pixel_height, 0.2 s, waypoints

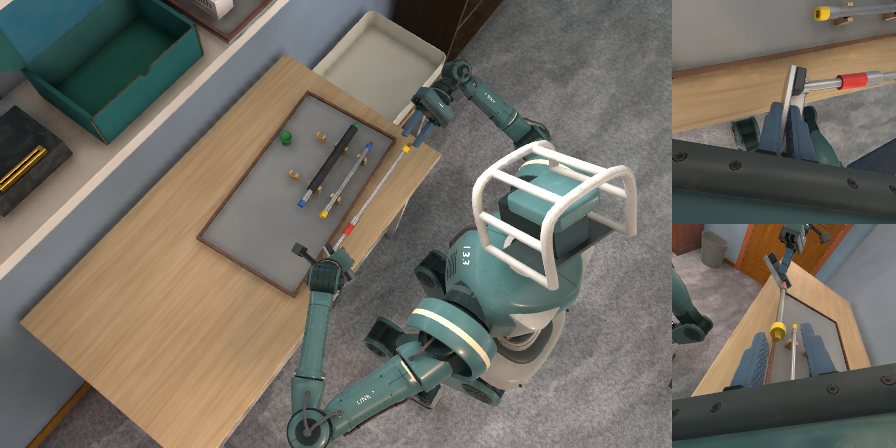R 254 1214 734, -56 28 -78, -69 -68 25, 37. L 54 1295 417, 13 88 46, 76 -39 52, 7. Base. Camera 1420, 4 93 37, 100 -5 0

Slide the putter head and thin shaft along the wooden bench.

R410140201500500500500 L333262127501500499493 B500500500
